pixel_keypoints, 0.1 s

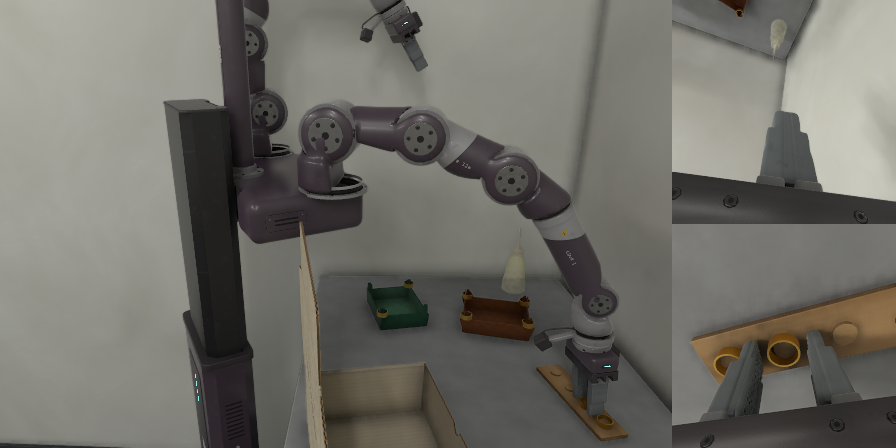R 487 339 927, 11 95 31, -6 -30 95, 41. L 209 -397 1193, 53 78 35, -13 -33 93, 0. Base. Camera 658, -1 -94 -33

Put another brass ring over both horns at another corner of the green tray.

R753680500752766521747755480 L560195500 B500500500
